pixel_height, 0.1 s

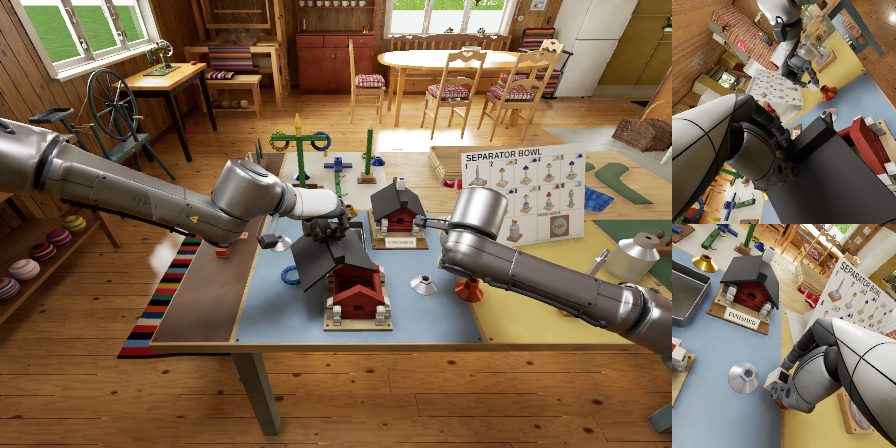R 253 495 506, 0 100 -1, 34 0 94, 6, tips 16 34 134, 17 65 135, 7 48 68, -11 46 60. L -13 420 499, 14 94 32, -92 24 -30, 17, tips 15 -31 134, 26 -64 135, 7 -65 135, -11 -47 60. Base. Head 0 38. Camera 646, 0 62 79, 100 0 0

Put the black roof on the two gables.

R444257151500500500494t504540481i508459476m500500500r500499500 L344236223500517499485t501479493i498510496m499510496r500501500 B500500500 E500500
